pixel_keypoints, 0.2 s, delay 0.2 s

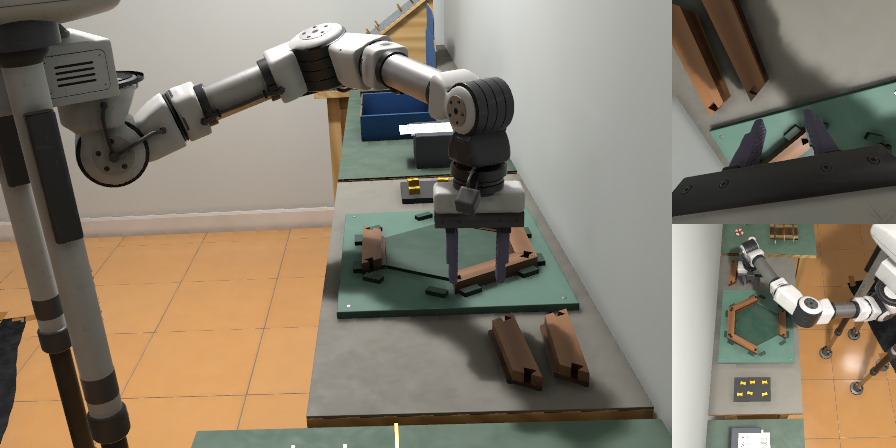R 187 64 979, 5 93 37, -99 1 11, 50. Camera 1327, -7 -92 -38

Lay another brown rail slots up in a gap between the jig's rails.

R714481418739617421681618423
